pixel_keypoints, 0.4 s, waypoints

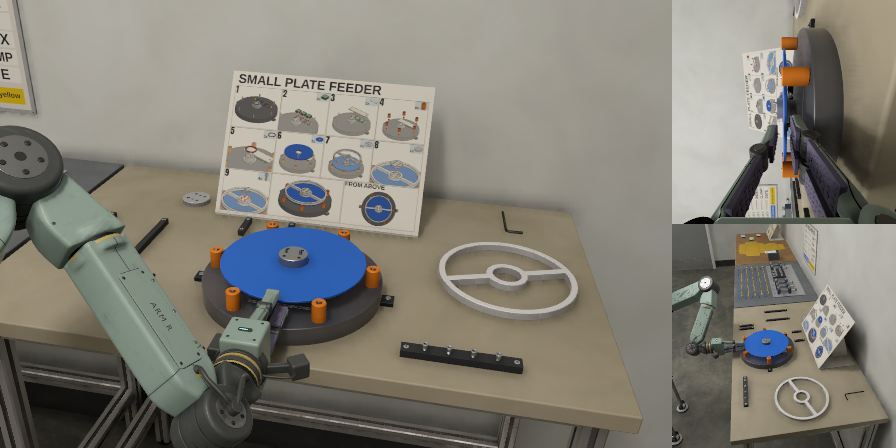R -95 120 925, 18 -42 89, -5 90 43, 16. Base. Camera 589, 4 -89 -45

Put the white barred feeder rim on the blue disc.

R404648443430595469427640457 B500500500
